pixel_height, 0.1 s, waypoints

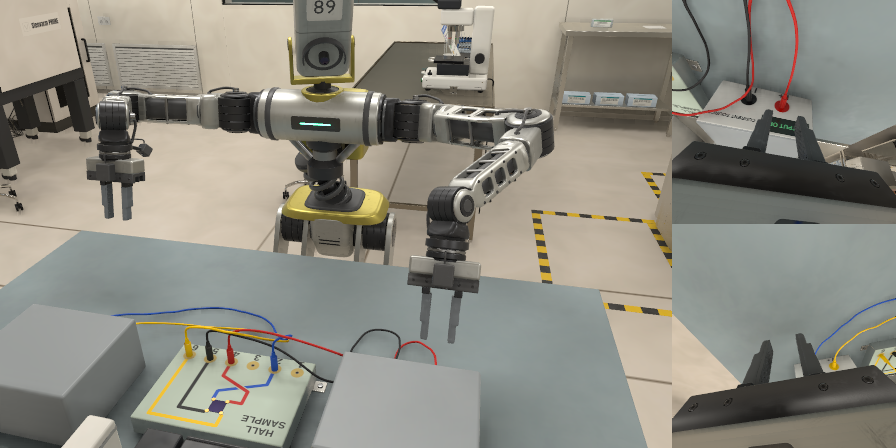R -485 522 1064, -6 97 -25, 97 0 -24, 33. L 154 567 698, -12 87 -48, 97 0 -25, 32. Base. Camera 684, -1 46 89, 100 2 0

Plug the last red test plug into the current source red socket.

R117212163500500501500 L442288170500500500522 B500500500
